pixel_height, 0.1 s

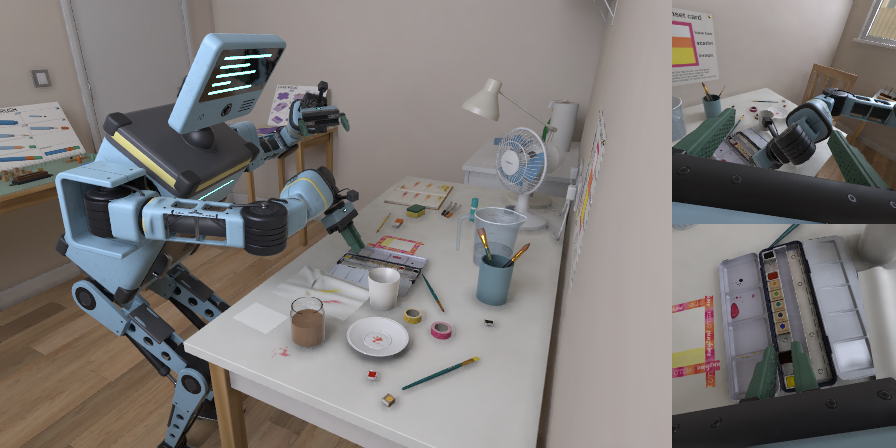R 57 525 1070, 52 82 -25, -44 0 -90, 18. L -30 231 1235, 21 19 -96, -98 6 -20, 110. Base. Camera 573, 0 39 92, 100 1 0

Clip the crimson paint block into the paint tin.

R362248043511501495498 L325128342 B500500500
